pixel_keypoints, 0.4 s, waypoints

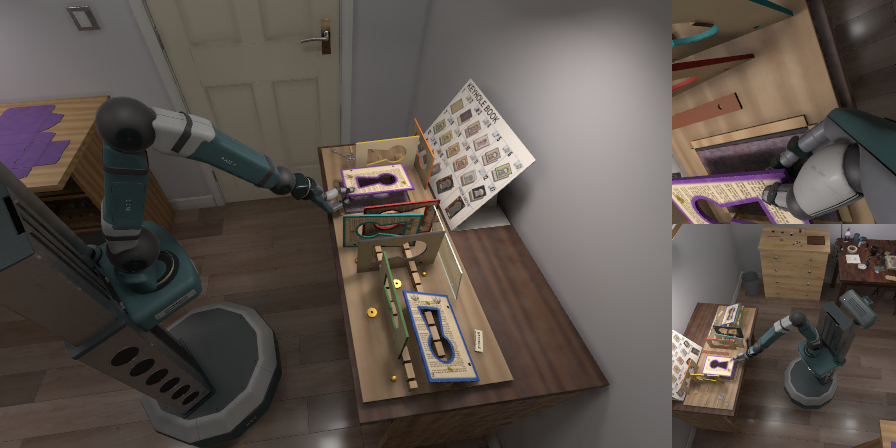R 44 -94 1007, 86 -36 37, 2 75 66, 0, tips 16 39 124, 24 53 126, 6 53 126. Base. Camera 811, -2 -63 -77

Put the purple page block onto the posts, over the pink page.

R478472501512447501512455501t501522491i497489496m500493497 B500500500
